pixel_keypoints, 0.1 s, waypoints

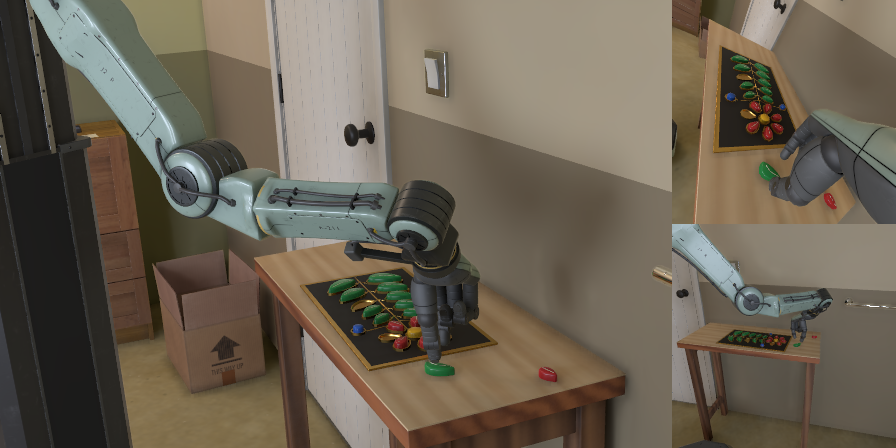R 150 170 1222, 7 95 30, 38 -30 87, 18, tips 19 30 149, 20 83 151, 8 52 89, -13 48 80. Base. Camera 575, -7 -96 -29

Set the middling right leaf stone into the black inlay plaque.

R599561502599684502603670500t500500500i500500500m500500500r500500500 B501500500
